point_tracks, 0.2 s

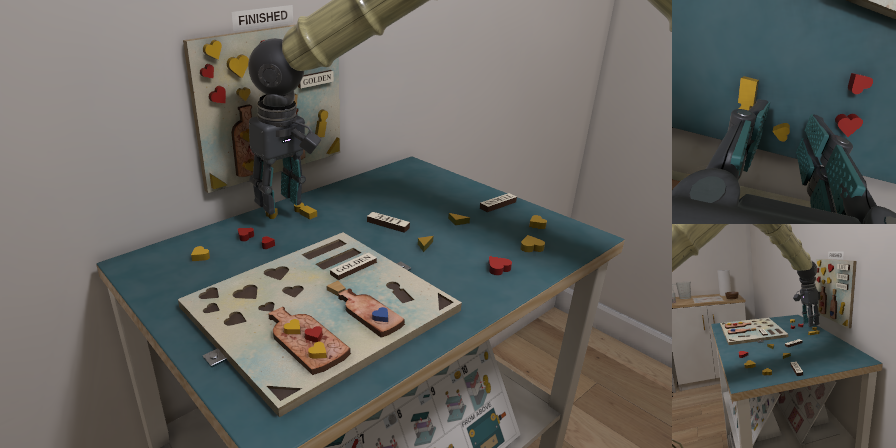R -104 -52 999, -5 84 54, -79 31 -54, 44. Base. Camera 477, -2 -88 -47
0: (276.2, 132.1, 0.934)
1: (291.6, 189.3, 1.016)
2: (261.8, 199.2, 0.982)
base: (0.000, 0.000, 0.000)

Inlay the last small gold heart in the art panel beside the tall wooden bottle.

0: (276.7, 135.8, 0.936)
1: (291.8, 192.3, 1.019)
2: (262.0, 202.3, 0.985)
